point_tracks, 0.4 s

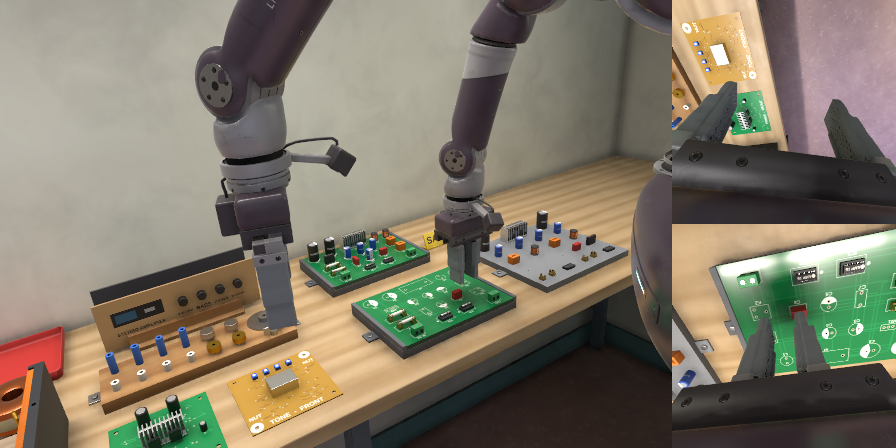R 238 90 867, 11 92 37, -87 27 -41, 24. L -62 73 514, 12 92 36, 15 35 -93, 94. Base. Camera 482, -11 -93 -36
0: (462.4, 211.4, 0.823)
1: (471.9, 268.0, 0.876)
2: (453.9, 275.3, 0.858)
10: (259.3, 185.7, 0.471)
11: (280.5, 317.1, 0.461)
12: (277.0, 267.1, 0.567)
base: (0.000, 0.000, 0.000)

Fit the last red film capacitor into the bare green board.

0: (500.7, 196.7, 0.862)
1: (508.2, 251.6, 0.915)
2: (490.6, 258.7, 0.896)
10: (259.8, 185.3, 0.471)
11: (280.9, 316.6, 0.462)
12: (277.3, 266.8, 0.568)
